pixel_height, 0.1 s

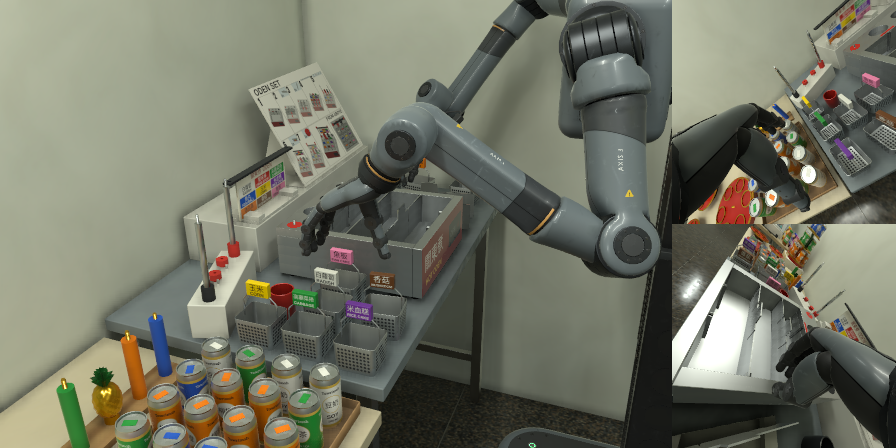R 153 574 1571, -4 100 2, -77 -2 -64, 16, tips 16 31 123, 25 63 125, 6 63 124, -13 40 67. L -1 453 937, 0 100 0, 91 0 -42, 96, tips 17 13 122, 29 -106 123, 6 -107 125, -18 -107 121. Base. Camera 741, -2 40 91, 100 5 0

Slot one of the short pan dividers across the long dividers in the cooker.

R412175165500476498501t500500500i500500500m500500500r500500500 L348245288t500500500i500500500m500500500r500500500 B500500500
